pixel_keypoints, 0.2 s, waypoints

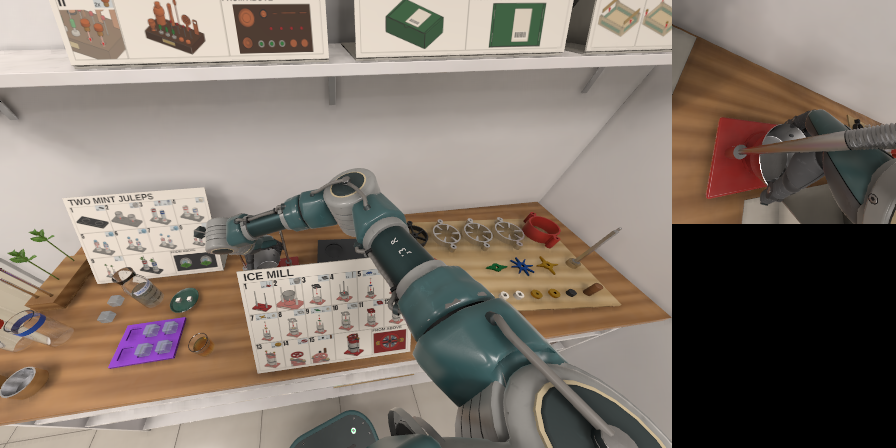R -229 121 712, 4 80 60, 34 -58 74, 96, tips 15 -14 122, 21 105 125, 4 94 126, -12 92 121, -28 106 100. Base. Head -23 46. Camera 709, 0 -69 -72

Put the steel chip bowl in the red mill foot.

R418513512419574521437539505t501535505i499487503m501490499r500500500l500500500 B500500500 E501500
